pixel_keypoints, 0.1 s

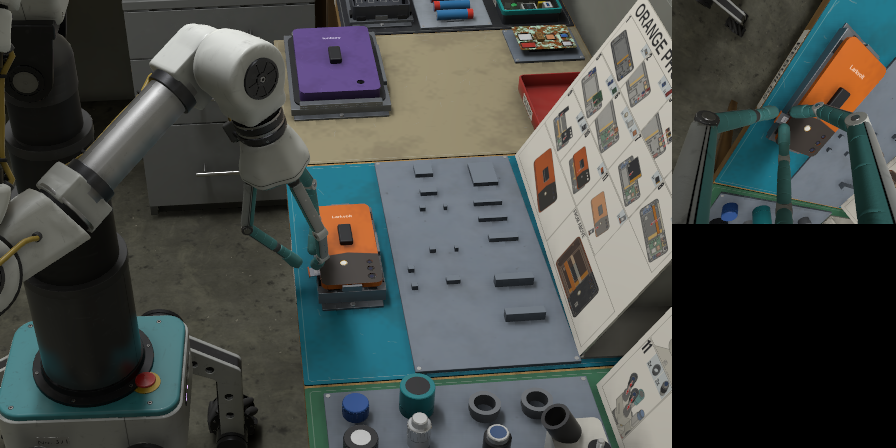R -36 41 1427, 24 73 64, 96 -28 -4, 16, tips 0 -14 200, 13 8 199, -12 7 200. Base. Camera 958, 0 -78 -62

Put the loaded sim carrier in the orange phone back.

R432450498452560498475548497t500500499m500500500 B500500500
